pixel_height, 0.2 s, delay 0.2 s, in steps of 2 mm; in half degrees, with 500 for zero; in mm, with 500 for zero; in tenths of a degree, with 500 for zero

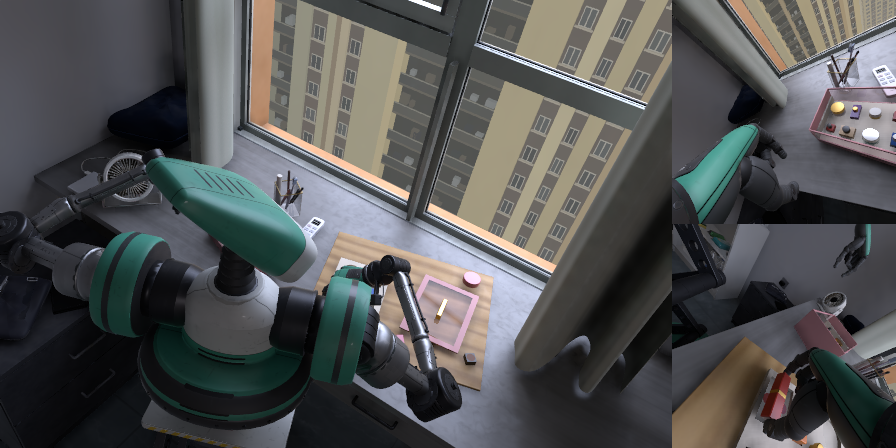R 159 1195 1004, -7 100 6, -95 -8 29, 46, tips 15 4 124, 15 85 126, 6 45 65, -10 42 57, -22 41 52. L -285 1016 1146, 1 100 0, -1 0 -100, 23, tips 15 -21 124, 15 -73 126, 7 -44 74, -10 -40 66, -22 -39 60. Base. Camera 2046, 8 67 74, 99 -13 0

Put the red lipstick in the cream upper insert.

R338303421500500500485t500507500i501492500m500500500r500500500l501499501 L179202515500500500501t500500500i500500500m500500500r500500499l501500500 B500500500
